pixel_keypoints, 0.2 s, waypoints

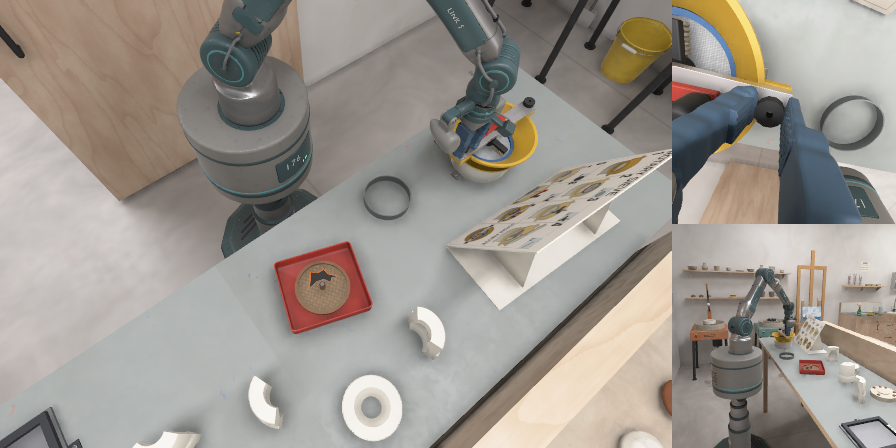R 293 -175 959, 0 44 90, -82 51 -26, 26. Base. Camera 928, 0 -45 -90

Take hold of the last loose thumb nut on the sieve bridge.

R636333502625385496617387506 B500500500
